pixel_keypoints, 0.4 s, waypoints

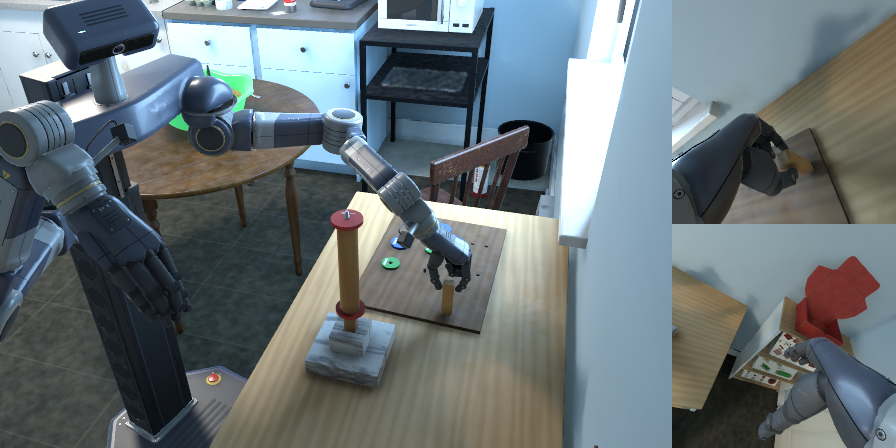R -244 87 791, 4 83 56, 84 28 -46, 96, tips 15 -12 123, 21 106 124, 4 106 125, -13 107 122, -28 104 102. L 241 131 1296, 4 83 56, -97 -10 21, 14, tips 16 -26 124, 16 -67 125, 6 -43 74, -10 -40 66, -21 -39 60. Base. Camera 933, -4 -83 -56

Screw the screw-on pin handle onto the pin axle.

R292484500283578500345621500 L615522500606588499616590501t500495500i500506500m500500500r500500500l501500500 B500500500
